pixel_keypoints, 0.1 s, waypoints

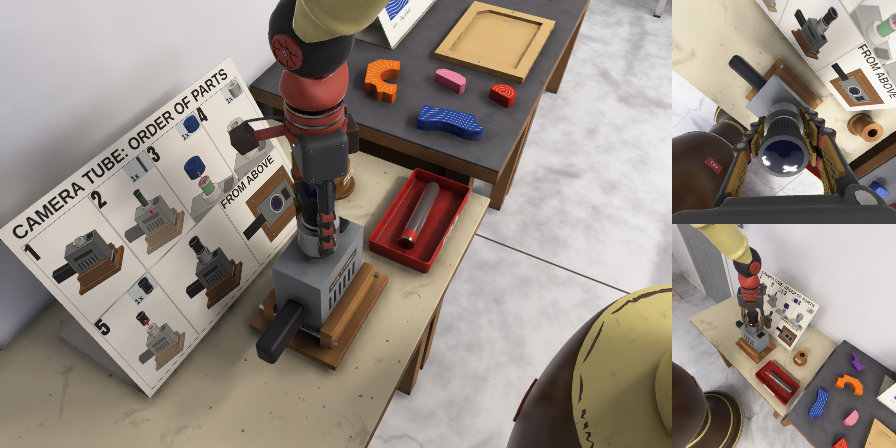R -23 1 749, 0 66 75, -29 -72 63, 53. Camera 756, 0 -66 -75

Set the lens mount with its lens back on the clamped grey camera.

R478400500476529503488475497
